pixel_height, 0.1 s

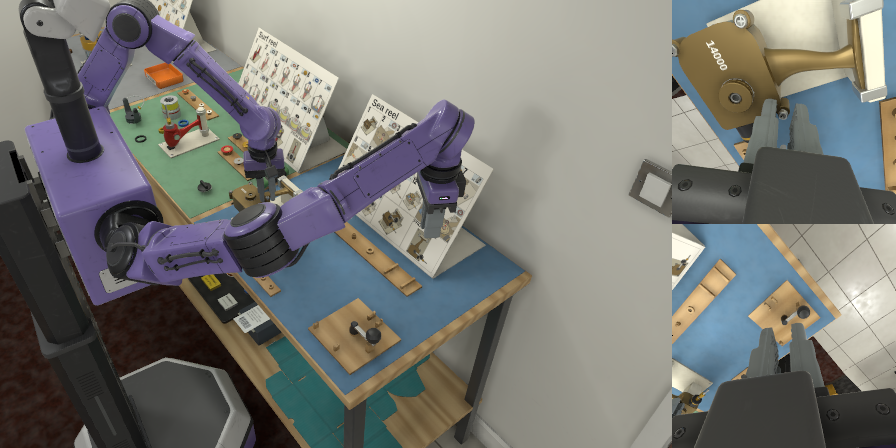R 174 712 783, 0 100 0, 10 0 -99, 15. L -172 927 1142, 0 100 0, 99 0 13, 15. Base. Camera 1043, 0 67 74, 100 0 0

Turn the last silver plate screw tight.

R430226331 L266193116500500500485 B500500500
